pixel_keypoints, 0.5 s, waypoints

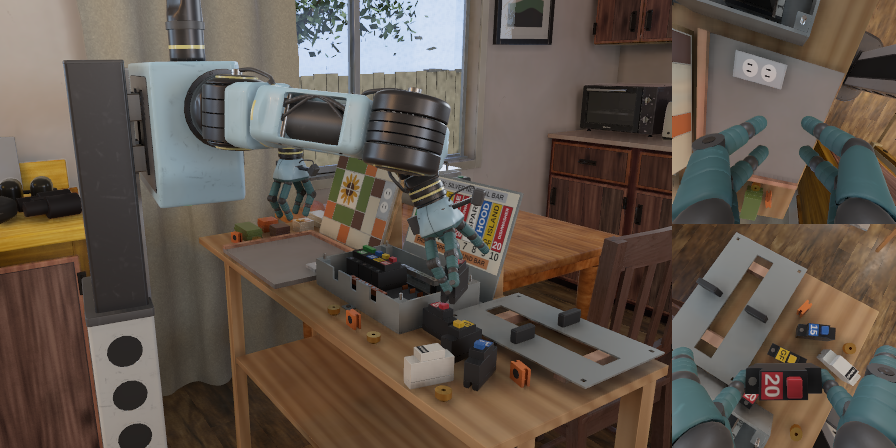R 217 84 1004, 41 91 2, -47 24 -85, 112, tips 19 -92 115, 19 92 115, -19 44 132, -19 -45 132. L -107 -30 1451, 2 96 26, -70 20 -69, 35, tips 19 25 131, 19 -26 131, -19 -25 131, -19 25 131. Base. Camera 497, -2 -96 -26

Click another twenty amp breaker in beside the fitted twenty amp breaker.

R573473553567535596619561619t500500499i500500500m500482499r500520499 L454408500447483498465477502t500500500i500500500m500500501r500500500 B500500500
